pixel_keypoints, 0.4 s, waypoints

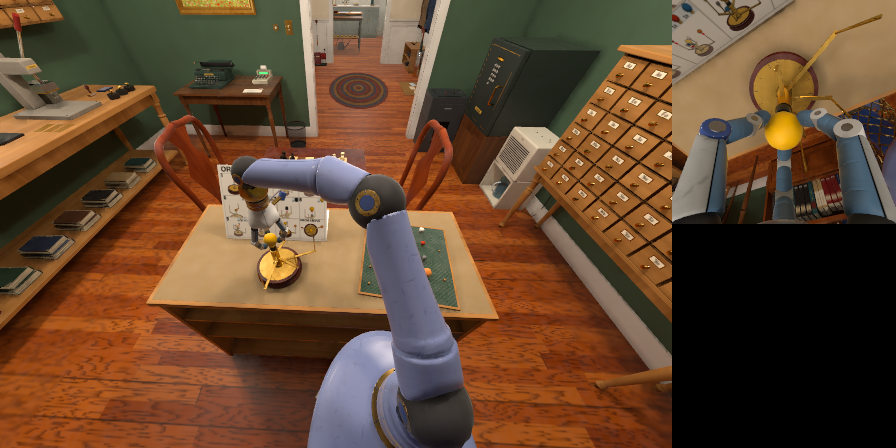R -209 48 714, 0 68 73, 50 64 -59, 36, tips 0 -26 146, 22 12 146, -23 14 146. Base. Camera 740, 0 -68 -74

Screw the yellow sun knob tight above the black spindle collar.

R426482502435514498433529506t500524488i472485484m527483483 B500500500
